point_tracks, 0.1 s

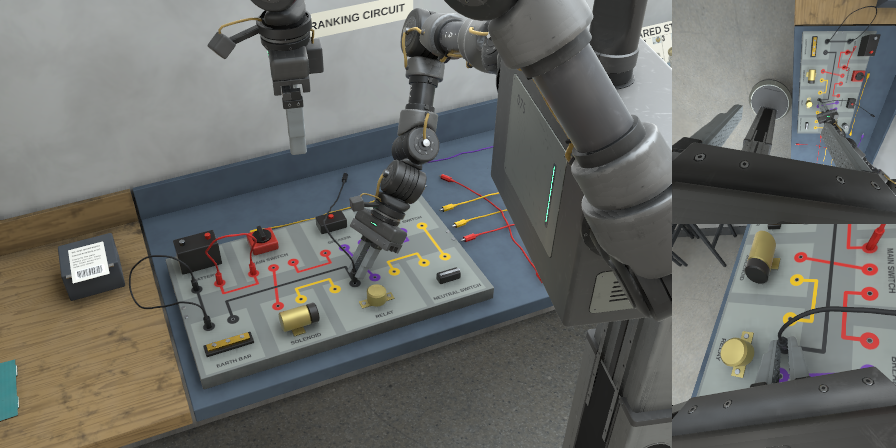R 45 97 1585, -44 88 17, -65 -45 62, 13. L -57 -141 1048, 6 78 63, -12 -62 78, 110. Base. Camera 1135, -5 -78 -63
0: (382.8, 218.9, 1.564)
1: (361.8, 273.3, 1.575)
2: (351.5, 265.7, 1.595)
10: (285.0, 40.1, 0.973)
11: (289.9, 97.8, 1.099)
12: (297.3, 146.1, 0.998)
base: (0.000, 0.000, 0.000)

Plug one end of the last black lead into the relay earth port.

0: (383.1, 221.2, 1.567)
1: (360.3, 274.0, 1.582)
2: (353.8, 269.3, 1.594)
10: (285.0, 40.1, 0.973)
11: (289.9, 97.8, 1.099)
12: (297.3, 146.2, 0.998)
